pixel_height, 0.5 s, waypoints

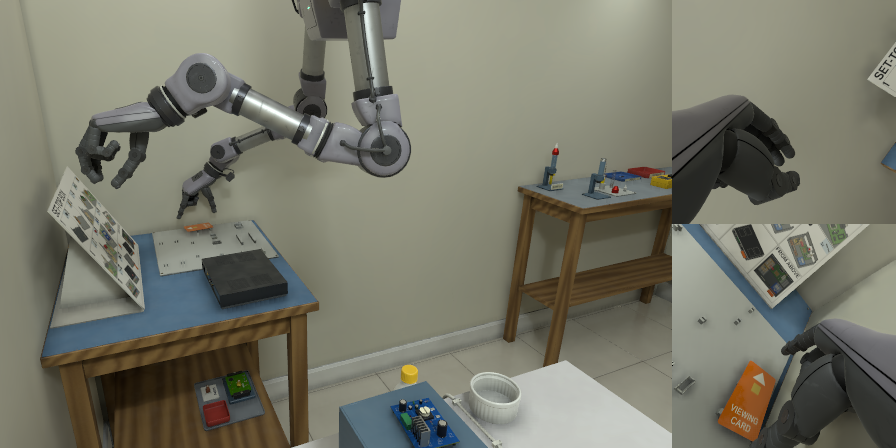R -456 503 1487, -11 98 17, -89 -2 -46, 70, tips 15 -11 123, 26 104 125, 5 44 74, -11 40 66, -27 37 60. L -366 194 745, -32 93 -19, 94 34 4, 14, tips 15 -32 124, 22 -62 125, 5 -61 126, -11 -40 66, -27 -37 60. Base. Camera 566, 0 34 94, 100 -1 0

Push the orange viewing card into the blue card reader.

R197220032501500498499t500500500i500499500m500500500r500500500l500500500 L107176372500500500501t500501500i500500500m500500500r500500500l500500500 B500500500
